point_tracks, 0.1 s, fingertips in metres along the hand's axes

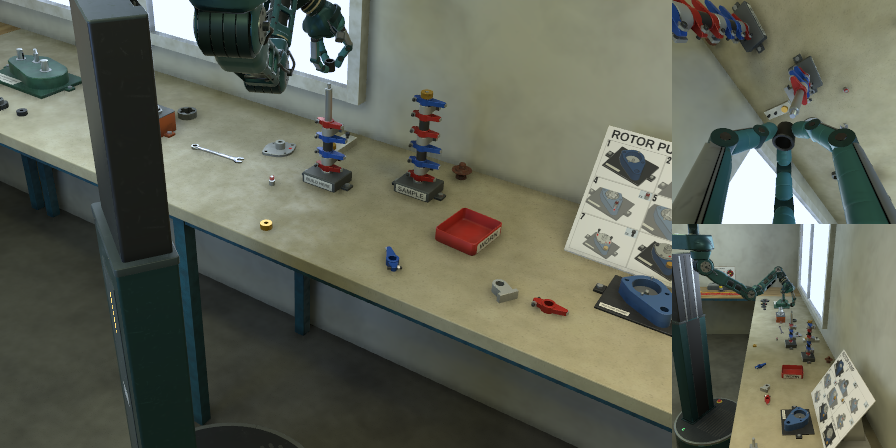R -15 -391 1950, 13 69 71, -99 5 14, 21, tips 0 -18 152, 17 10 152, -16 9 152. Base. Camera 1037, 2 -85 -53
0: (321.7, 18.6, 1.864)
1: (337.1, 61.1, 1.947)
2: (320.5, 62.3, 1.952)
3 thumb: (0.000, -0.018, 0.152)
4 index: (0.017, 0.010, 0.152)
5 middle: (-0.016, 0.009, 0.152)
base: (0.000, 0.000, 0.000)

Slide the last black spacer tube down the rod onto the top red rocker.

0: (322.7, 25.2, 1.876)
1: (333.8, 68.6, 1.957)
2: (323.2, 69.2, 1.961)
3 thumb: (0.000, -0.009, 0.147)
4 index: (0.003, 0.003, 0.145)
5 middle: (-0.003, 0.001, 0.144)
